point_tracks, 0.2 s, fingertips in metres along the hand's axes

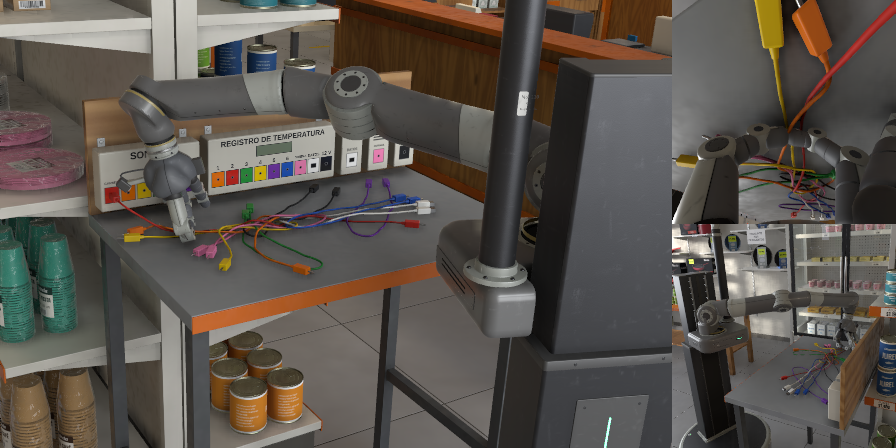R -286 23 1792, 21 89 41, -11 -40 91, 0, tips 0 -5 156, 30 128 153, 0 12 157, -30 126 156. Camera 687, 4 -93 -36
0: (171.4, 179.4, 1.742)
1: (188.8, 236.9, 1.782)
2: (189.2, 232.7, 1.801)
3 thumb: (0.000, -0.005, 0.156)
4 index: (0.030, 0.128, 0.153)
5 middle: (0.000, 0.012, 0.157)
6 ring: (-0.030, 0.126, 0.156)

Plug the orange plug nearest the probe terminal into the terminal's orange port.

0: (172.7, 176.7, 1.739)
1: (190.2, 234.4, 1.780)
2: (190.6, 230.2, 1.798)
3 thumb: (0.000, 0.014, 0.141)
4 index: (0.030, 0.127, 0.155)
5 middle: (0.000, -0.019, 0.136)
